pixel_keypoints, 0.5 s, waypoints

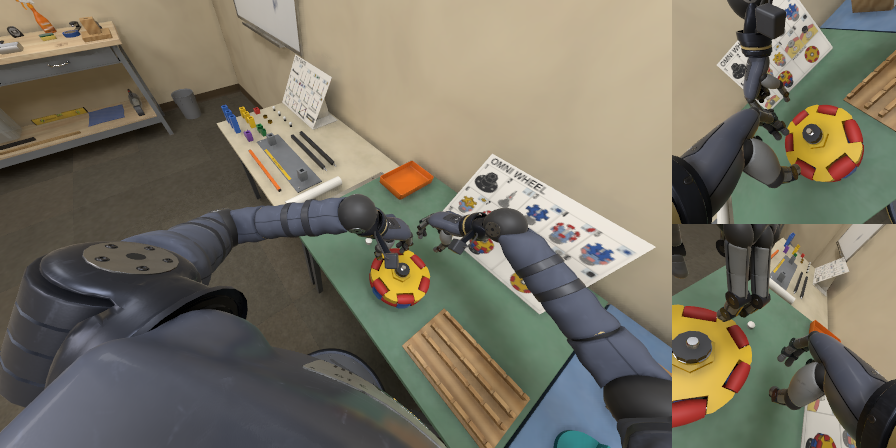R 278 51 664, -1 59 81, -50 -70 50, 41, tips 15 18 124, 24 74 126, 6 74 125, -10 40 66, -21 40 60. L 144 73 592, 1 59 81, -92 33 -22, 50, tips 17 -15 124, 23 -79 126, 6 -80 125, -10 -41 62, -22 -40 56. Base. Camera 1519, 0 -58 -81

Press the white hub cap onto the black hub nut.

R564472611560516601551499591t500502500i500500499m500499499l500500501 L515461576502509564524498563t499500500i500499500m500499500r500500503l500500502 B500500500
